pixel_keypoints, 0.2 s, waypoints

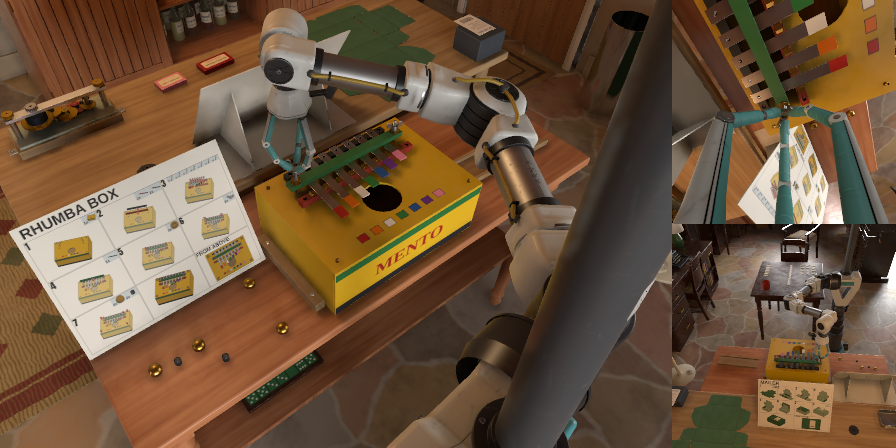R -88 -125 1125, 0 66 75, -27 73 -63, 10, tips 0 -12 199, 11 6 200, -8 6 199. Base. Camera 1759, 0 -66 -76

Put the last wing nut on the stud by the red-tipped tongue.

R454342500459405497456415503t501514495i482487492m515492494 B500500500
